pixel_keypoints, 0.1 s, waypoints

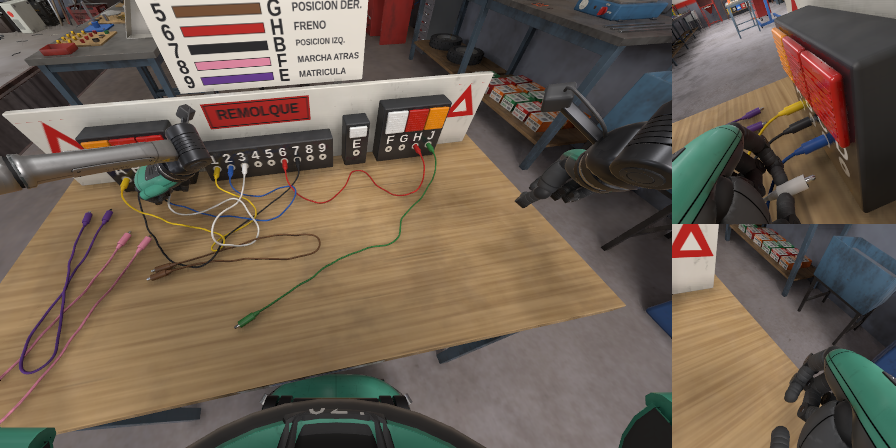R 345 -52 436, -16 43 89, 77 -51 39, 13, tips 17 27 106, 18 67 108, 6 43 74, -10 40 66, -22 39 60. L -399 -79 585, -19 32 93, 97 -7 22, 1, tips 18 -35 106, 19 -56 108, 7 -46 62, -10 -44 56, -22 -42 50. Base. Head 0 46. Camera 451, 0 -61 -79

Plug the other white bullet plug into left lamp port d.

R760386501682463498691449503t499500500i500500500m500500499l500500500 L311411516341450512335450515t501490495i501509495m500500500r500500500l501500501 B501500501 E502498
